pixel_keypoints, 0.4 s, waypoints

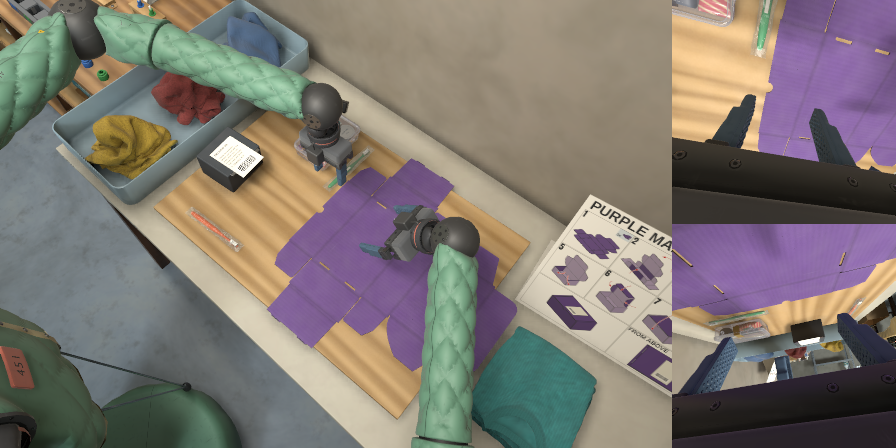R 102 10 1092, -56 -10 83, -65 68 -35, 110. L -14 -117 1149, 8 52 85, 76 52 -39, 60. Base. Camera 1108, -1 -48 -88

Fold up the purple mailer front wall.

R581531542 L490388532507449530482426529 B500500500
